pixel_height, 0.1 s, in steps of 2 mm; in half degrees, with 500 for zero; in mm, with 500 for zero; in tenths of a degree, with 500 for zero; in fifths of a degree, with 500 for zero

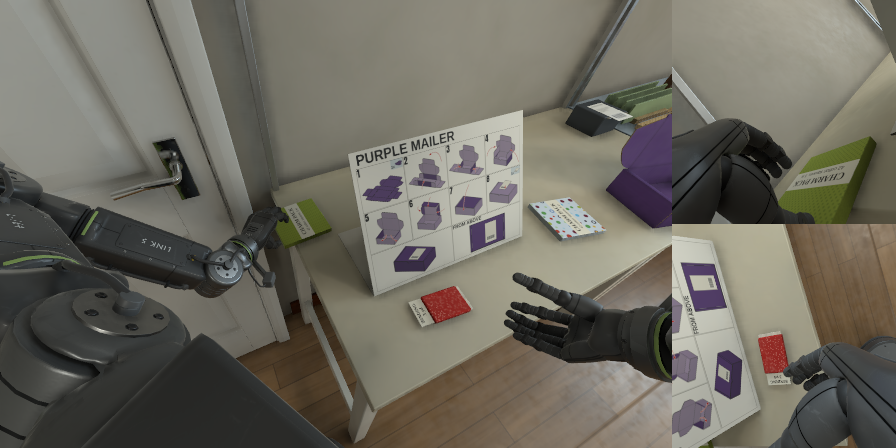R 245 353 196, -70 26 66, 38 93 4, 81, tips 13 -10 103, 18 88 105, 4 89 105, -11 90 102, -23 86 87. L -128 510 451, 25 78 57, -24 62 -75, 42, tips 13 -11 105, 17 -66 106, 3 -65 105, -10 -66 102, -23 -67 92. Base. Head 35 47. Camera 1383, 0 73 68, 100 0 0

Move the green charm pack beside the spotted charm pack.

R518295515t500500500i500502500r500499500l500501499 L275245425533513490489t501494499i500503499m500502500r500501500l500500500 B500500500
